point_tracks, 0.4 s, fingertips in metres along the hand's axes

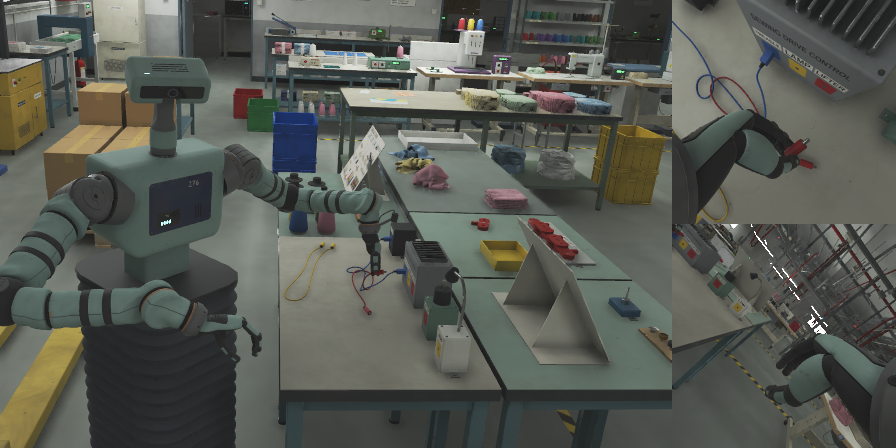R -182 258 1339, 37 86 36, 91 -41 2, 25, tips 12 21 104, 18 59 105, 4 58 105. L 118 138 1976, 1 89 -46, -8 -46 -88, 9, tips 13 -29 103, 18 -52 105, 3 -51 105. Base. Camera 914, 5 -94 -34
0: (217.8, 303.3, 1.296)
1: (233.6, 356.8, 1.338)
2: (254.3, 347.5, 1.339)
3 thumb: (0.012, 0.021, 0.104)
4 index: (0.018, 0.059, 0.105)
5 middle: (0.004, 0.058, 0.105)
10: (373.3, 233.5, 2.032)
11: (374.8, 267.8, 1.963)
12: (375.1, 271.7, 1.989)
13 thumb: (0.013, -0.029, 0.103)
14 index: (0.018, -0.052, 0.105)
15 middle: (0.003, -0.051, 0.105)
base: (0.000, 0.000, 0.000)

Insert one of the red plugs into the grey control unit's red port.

0: (217.8, 303.4, 1.296)
1: (233.6, 356.9, 1.338)
2: (254.2, 347.6, 1.339)
3 thumb: (0.013, 0.020, 0.104)
5 middle: (0.004, 0.059, 0.105)
10: (375.0, 250.8, 2.077)
11: (381.1, 282.7, 2.000)
12: (380.2, 286.0, 2.017)
13 thumb: (0.014, -0.036, 0.101)
14 index: (0.017, -0.045, 0.103)
15 middle: (0.004, -0.050, 0.104)
